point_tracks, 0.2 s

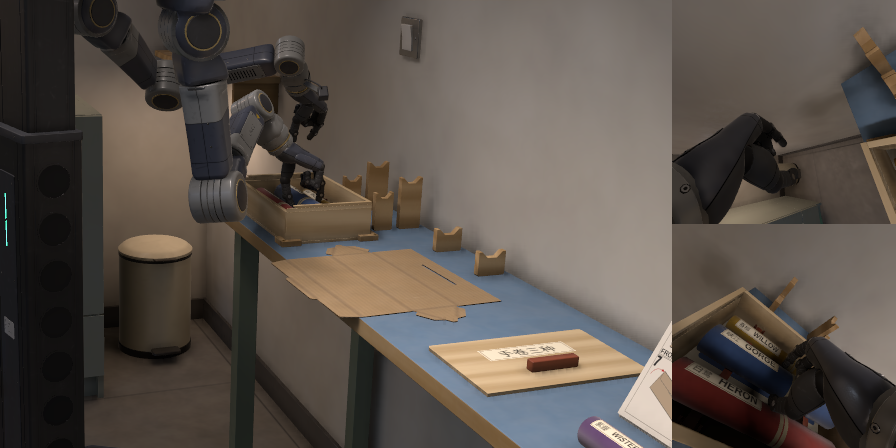R -67 -50 2207, 2 96 27, 91 -13 39, 29, tips 16 17 124, 16 77 125, 6 45 63, -10 43 56, -22 42 51. L -78 -206 2418, -32 81 49, -69 16 -71, 23, tips 15 -21 124, 15 -73 126, 6 -43 74, -10 -40 66, -21 -39 60. Base. Camera 580, 5 -96 -26
0: (301.8, 144.5, 2.174)
1: (292.9, 201.2, 2.197)
2: (314.2, 198.4, 2.216)
3: (0.016, 0.017, 0.124)
4: (0.016, 0.077, 0.125)
5: (0.006, 0.045, 0.063)
6: (-0.010, 0.043, 0.056)
7: (-0.022, 0.042, 0.051)
10: (317.4, 90.1, 2.360)
11: (295.1, 135.9, 2.403)
12: (308.0, 134.2, 2.433)
13: (0.015, -0.021, 0.124)
14: (0.015, -0.073, 0.126)
15: (0.006, -0.043, 0.074)
16: (-0.010, -0.040, 0.066)
17: (-0.021, -0.039, 0.060)
base: (0.000, 0.000, 0.000)

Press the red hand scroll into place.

0: (301.8, 141.9, 2.173)
1: (292.2, 198.7, 2.196)
2: (314.8, 195.7, 2.216)
3: (0.016, 0.014, 0.124)
6: (-0.011, 0.043, 0.055)
7: (-0.022, 0.041, 0.051)
10: (320.5, 90.7, 2.351)
11: (298.0, 136.7, 2.394)
12: (310.9, 134.9, 2.424)
14: (0.014, -0.072, 0.126)
16: (-0.010, -0.040, 0.065)
17: (-0.021, -0.039, 0.059)
